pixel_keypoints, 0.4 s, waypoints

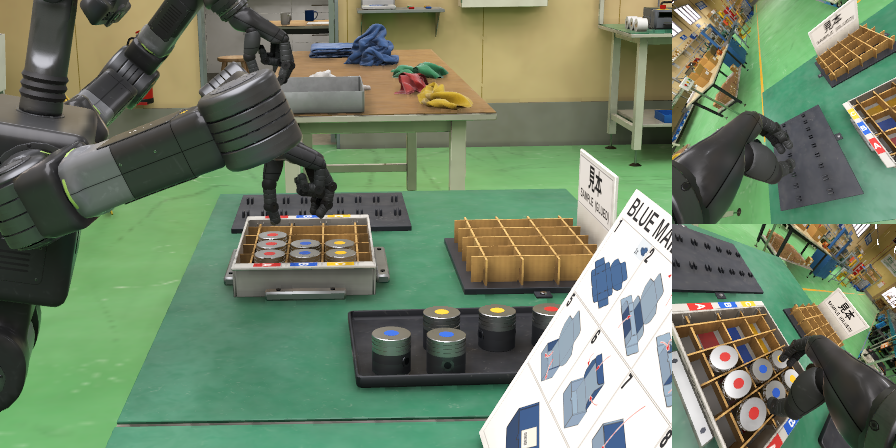R -60 -19 1577, 4 96 27, 85 -17 50, 58, tips 15 10 124, 24 83 125, 6 83 125, -10 41 63, -22 40 56. L -122 -258 1869, 2 97 25, -99 6 -16, 13, tips 15 -32 124, 23 -61 125, 6 -61 125, -10 -40 65, -21 -39 60. Base. Camera 486, -2 -97 -26

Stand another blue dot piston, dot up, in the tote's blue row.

R501390413479518422530512406t500500500i500500500m500500500r500499502l500500503 L430188500t500499500i500500500m500500500r500500501l500500499 B500500500
